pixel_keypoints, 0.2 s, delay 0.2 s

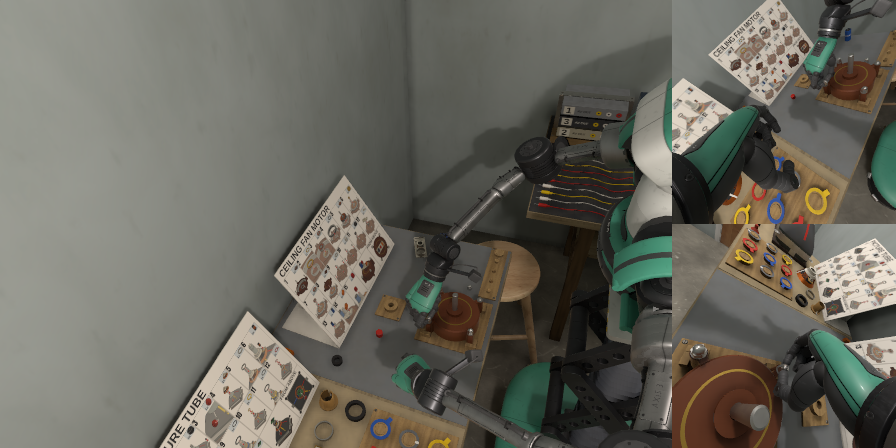R 251 265 1375, 15 70 70, -67 59 -46, 1, tips 18 35 106, 18 59 108, 6 44 71, -10 40 63, -21 40 56. L 195 354 1108, 29 62 73, 52 54 -66, 31, tips 16 -15 107, 16 -78 108, 6 -44 75, -10 -40 66, -22 -39 59. Base. Camera 1235, -13 -71 -70

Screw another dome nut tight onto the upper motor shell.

R590603500593641496589643503t501510495i502490494m500500496r500500496l500500497 L577703500595752498579723502t500500501i500500501m499500500r500500500l500500500 B500500500
